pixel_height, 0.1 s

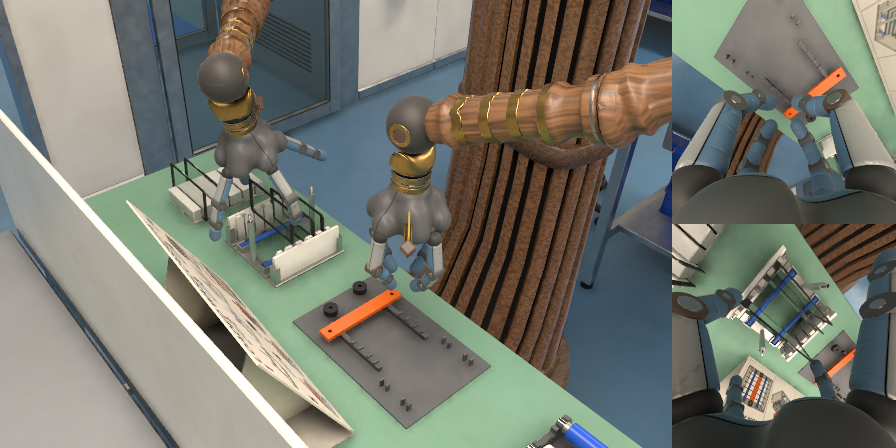R -132 787 1093, 19 97 16, 63 0 -78, 146, tips 0 -86 179, 136 0 166, 0 80 179, -127 0 171. L 109 780 867, 0 100 1, -77 0 -64, 37, tips 0 28 179, 28 0 179, 0 -28 178, -28 0 179. Base. Camera 928, 0 62 79, 100 0 0

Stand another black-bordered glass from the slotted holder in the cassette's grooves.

R269202128500500500485t500504500i500500500m500494500r500500500 L403272148500500500501t500500500i499500500m500500500r500500500 B500500500
